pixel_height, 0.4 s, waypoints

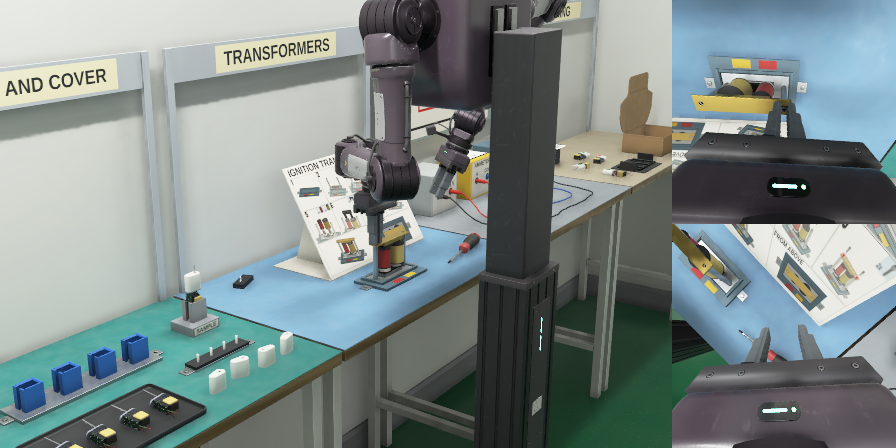R 261 612 2298, -41 91 -10, -22 0 97, 40. L 85 657 2038, 0 100 0, -64 0 -76, 8. Base. Camera 774, 0 29 96, 100 1 0

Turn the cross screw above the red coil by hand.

R436191162 L374237117500599500492 B500500500
